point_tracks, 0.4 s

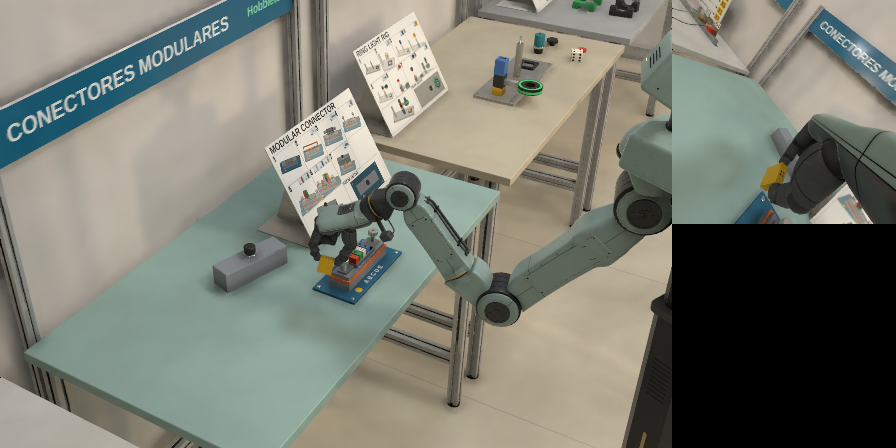R -22 76 2073, -20 74 65, -97 -26 -1, 17, tips 20 29 149, 21 77 150, 8 53 76, -14 51 68. Base. Camera 1335, -1 -84 -55
0: (336.2, 217.8, 1.996)
1: (333.3, 257.7, 2.073)
2: (318.0, 253.6, 2.073)
3: (0.020, 0.029, 0.149)
4: (0.021, 0.077, 0.150)
5: (0.008, 0.053, 0.076)
6: (-0.014, 0.051, 0.068)
base: (0.000, 0.000, 0.000)

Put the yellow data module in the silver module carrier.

0: (359.6, 188.4, 2.033)
1: (349.3, 228.2, 2.108)
2: (341.0, 224.3, 2.110)
3: (0.021, 0.040, 0.147)
4: (0.023, 0.066, 0.147)
5: (0.008, 0.054, 0.075)
6: (-0.014, 0.052, 0.067)
